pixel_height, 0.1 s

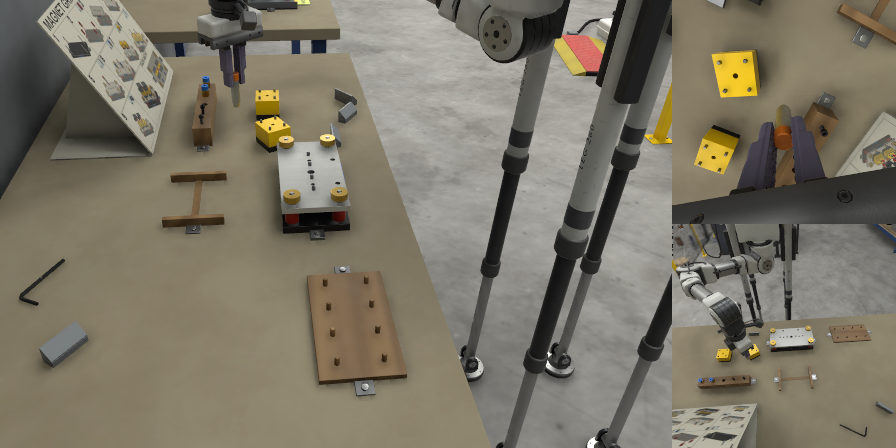R -183 466 1118, -1 100 0, -72 0 -69, 15. Base. Camera 608, 1 58 81, 100 -2 0

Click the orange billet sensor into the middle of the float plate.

R252089142499500499485 B500500500
